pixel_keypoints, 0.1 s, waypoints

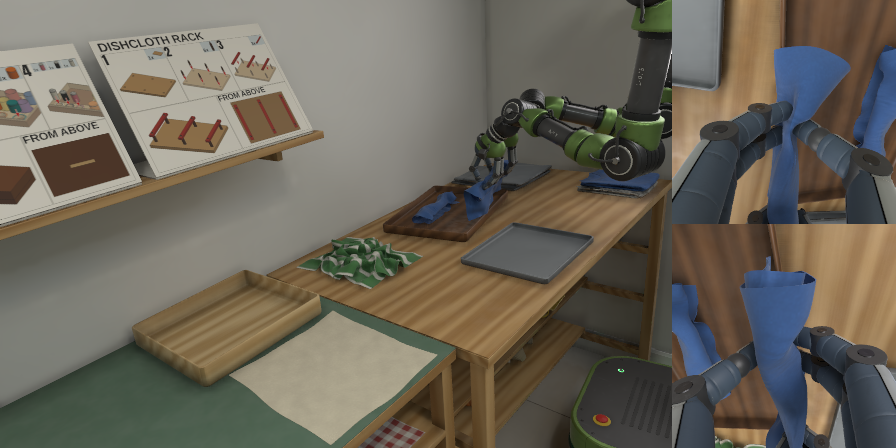R 522 -168 1687, 0 90 43, 80 26 -55, 16, tips 0 -22 145, 12 10 146, -12 11 146. L 453 -123 1593, 1 90 43, -80 -25 55, 0, tips 0 14 145, 12 -2 147, -12 -4 147. Base. Camera 635, -12 -93 -35

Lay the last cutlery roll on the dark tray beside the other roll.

R666366501657420498664421502t500512496i500491497m500491496 L652381500644437500651439500t500494498i500506498m500505497 B500500500
